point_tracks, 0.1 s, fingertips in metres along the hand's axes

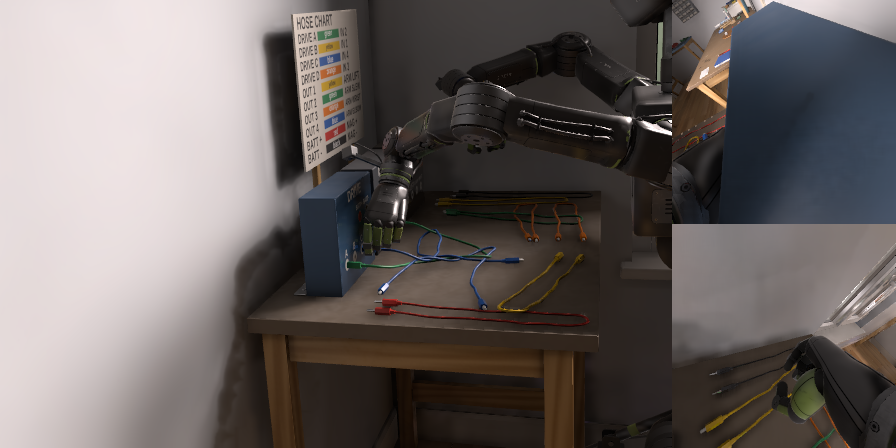R 372 -175 2032, -2 89 46, 91 -18 38, 9, tips 17 30 106, 18 64 108, 6 44 74, -10 41 66, -22 39 60. L 70 58 1573, -10 93 36, 26 -32 91, 3, tips 18 -34 106, 19 -57 108, 6 -45 63, -10 -43 56, -22 -42 50. Base. Camera 504, -7 -96 -26
0: (488.2, 107.8, 1.976)
1: (478.3, 154.2, 2.027)
2: (487.9, 152.5, 2.037)
3 thumb: (0.017, 0.030, 0.106)
4 index: (0.018, 0.064, 0.108)
5 middle: (0.006, 0.044, 0.074)
6 ring: (-0.010, 0.041, 0.066)
7 little: (-0.022, 0.039, 0.060)
10: (378.5, 194.9, 1.530)
11: (372.5, 251.0, 1.583)
12: (370.0, 255.2, 1.563)
13 thumb: (0.018, -0.034, 0.106)
14 index: (0.019, -0.057, 0.108)
15 middle: (0.006, -0.045, 0.063)
16 ring: (-0.010, -0.043, 0.056)
17 little: (-0.022, -0.042, 0.050)
base: (0.000, 0.000, 0.000)

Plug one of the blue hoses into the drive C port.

0: (488.1, 107.9, 1.976)
1: (478.2, 154.2, 2.027)
2: (487.8, 152.6, 2.037)
3 thumb: (0.017, 0.029, 0.107)
6 ring: (-0.010, 0.041, 0.065)
7 little: (-0.021, 0.039, 0.060)
10: (378.0, 194.0, 1.530)
11: (372.9, 249.7, 1.586)
12: (369.6, 255.0, 1.559)
13 thumb: (0.018, -0.028, 0.107)
14 index: (0.018, -0.063, 0.108)
15 middle: (0.006, -0.045, 0.065)
16 ring: (-0.010, -0.043, 0.057)
17 little: (-0.022, -0.041, 0.052)
